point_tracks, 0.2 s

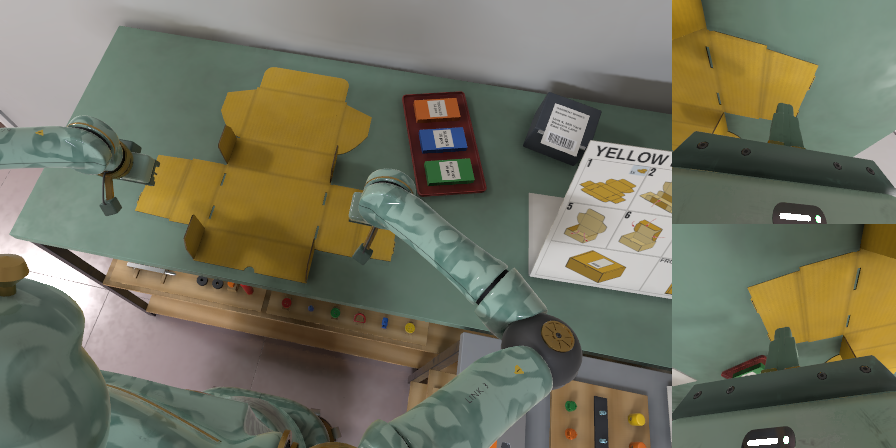R 84 -3 907, 3 16 99, -98 -21 6, 0. L -382 -90 944, 5 16 99, -98 -18 8, 0. Base. Camera 903, 0 -40 -92
0: (382.3, 209.7, 0.789)
1: (383.0, 222.6, 0.907)
2: (372.9, 220.5, 0.908)
10: (115.5, 161.1, 0.826)
11: (141.4, 177.7, 0.945)
12: (150.8, 179.4, 0.943)
base: (0.000, 0.000, 0.000)

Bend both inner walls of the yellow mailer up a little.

0: (409.6, 210.3, 0.797)
1: (407.5, 222.6, 0.915)
2: (397.4, 220.6, 0.916)
10: (95.8, 153.5, 0.842)
11: (123.6, 170.7, 0.961)
12: (132.8, 172.3, 0.959)
base: (0.000, 0.000, -0.001)
